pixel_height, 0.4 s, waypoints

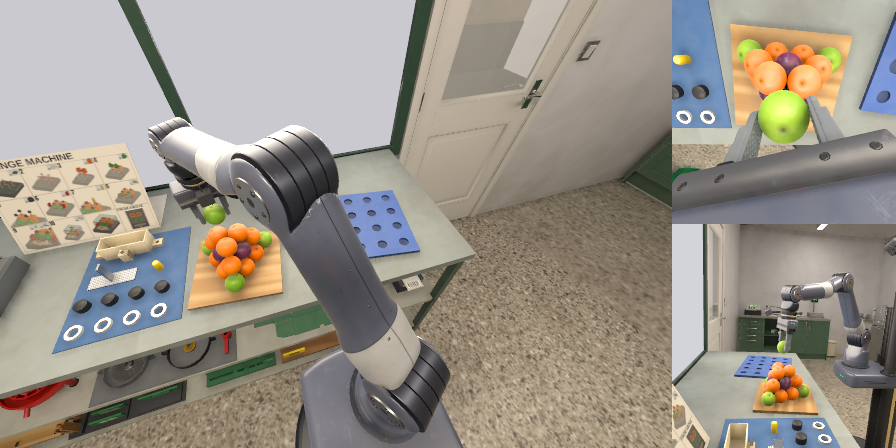R -320 473 453, -5 100 8, 84 0 55, 53. Base. Camera 703, 0 75 66, 100 0 0

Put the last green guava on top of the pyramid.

R220224185500500500496 B500500500
